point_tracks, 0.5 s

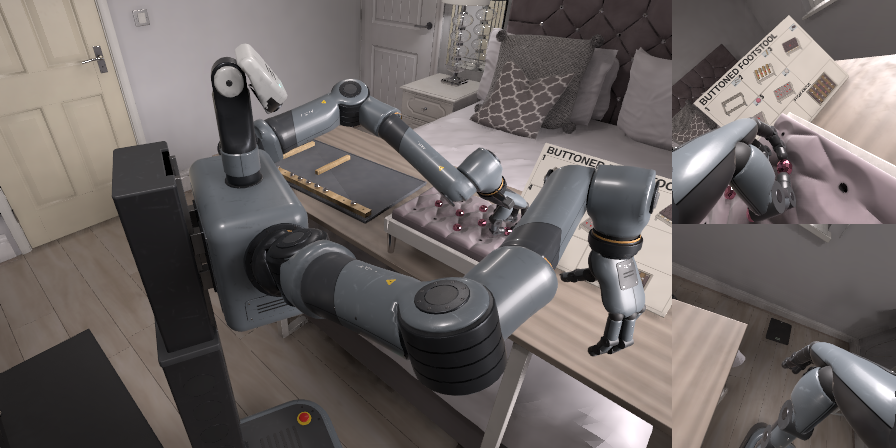R 414 139 715, -14 50 85, 34 83 -44, 96, tips 17 -13 122, 29 102 125, 6 107 124, -18 107 121. L 416 20 1068, 3 82 57, -89 28 -36, 7, tips 17 -30 106, 25 -62 108, 6 -45 64, -13 -42 57. Base. Camera 767, -2 -83 -56
0: (641.6, 278.9, 0.612)
1: (567.1, 276.5, 0.740)
2: (609.3, 341.4, 0.689)
3: (0.017, -0.013, 0.122)
4: (0.029, 0.102, 0.125)
5: (0.006, 0.107, 0.124)
6: (-0.018, 0.107, 0.121)
10: (514.8, 188.5, 1.000)
11: (500.6, 232.6, 1.063)
12: (508.8, 229.5, 1.072)
13: (0.017, -0.030, 0.106)
14: (0.025, -0.062, 0.108)
15: (0.006, -0.045, 0.064)
16: (-0.013, -0.042, 0.057)
base: (0.000, 0.000, 0.000)

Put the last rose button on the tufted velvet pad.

0: (641.5, 278.8, 0.612)
1: (566.9, 276.5, 0.740)
2: (609.2, 341.3, 0.689)
4: (0.029, 0.105, 0.123)
10: (514.5, 189.5, 1.000)
11: (500.2, 233.5, 1.063)
12: (508.8, 230.3, 1.073)
13: (0.017, -0.029, 0.107)
14: (0.025, -0.063, 0.108)
